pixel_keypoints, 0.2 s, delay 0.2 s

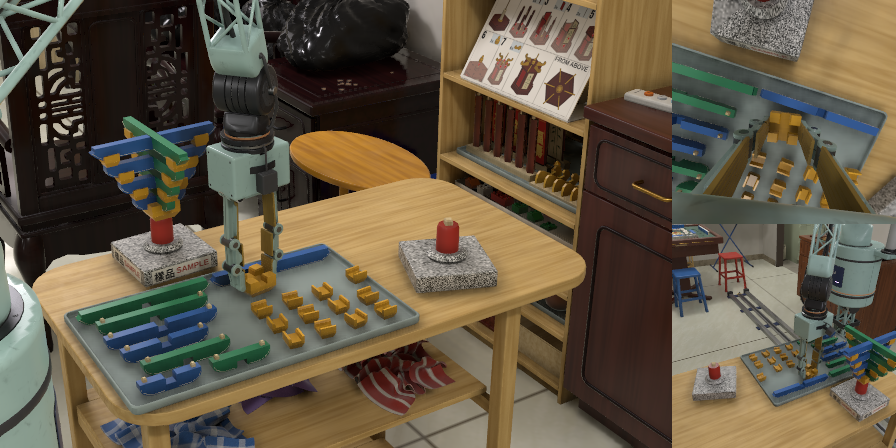R -147 82 1875, 1 90 43, 76 -28 59, 55. Base. Camera 923, -1 -90 -43

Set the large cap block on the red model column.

R425432489413533492443518488 B500500500
